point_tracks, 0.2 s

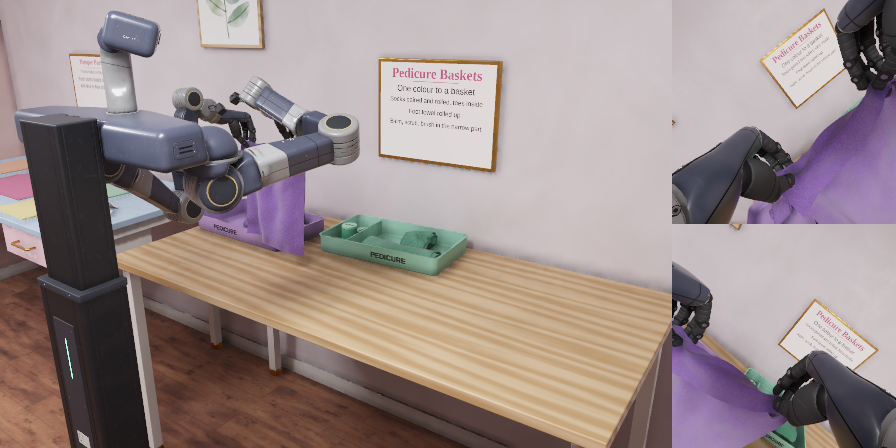R -124 -242 1736, 17 77 62, 46 -62 64, 0, tips 15 38 125, 23 53 126, 4 53 126, -13 47 122, -28 49 110. L -265 -245 1855, 31 80 52, -66 57 -48, 2, tips 15 -38 124, 23 -54 126, 4 -55 126, -12 -47 121, -28 -49 110. Base. Camera 751, -2 -95 -32
0: (281.9, 100.6, 1.662)
1: (289.6, 140.0, 1.730)
2: (293.2, 136.2, 1.743)
3: (0.015, 0.038, 0.125)
4: (0.023, 0.053, 0.126)
5: (0.004, 0.053, 0.126)
6: (-0.013, 0.047, 0.122)
7: (-0.028, 0.049, 0.110)
10: (232.3, 107.2, 1.793)
11: (245.3, 144.3, 1.850)
12: (250.5, 140.7, 1.860)
13: (0.015, -0.038, 0.124)
14: (0.023, -0.054, 0.126)
15: (0.004, -0.055, 0.126)
16: (-0.012, -0.047, 0.121)
17: (-0.028, -0.049, 0.110)
base: (0.000, 0.000, 0.000)

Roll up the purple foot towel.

0: (287.0, 101.8, 1.664)
1: (294.7, 141.1, 1.732)
2: (298.2, 137.4, 1.745)
3: (0.017, 0.062, 0.114)
4: (0.020, 0.039, 0.120)
5: (0.005, 0.045, 0.122)
7: (-0.028, 0.050, 0.109)
10: (236.2, 108.3, 1.795)
11: (249.2, 145.3, 1.852)
12: (254.0, 141.9, 1.862)
13: (0.018, -0.061, 0.115)
14: (0.020, -0.040, 0.120)
15: (0.005, -0.046, 0.122)
16: (-0.012, -0.048, 0.122)
17: (-0.028, -0.050, 0.110)
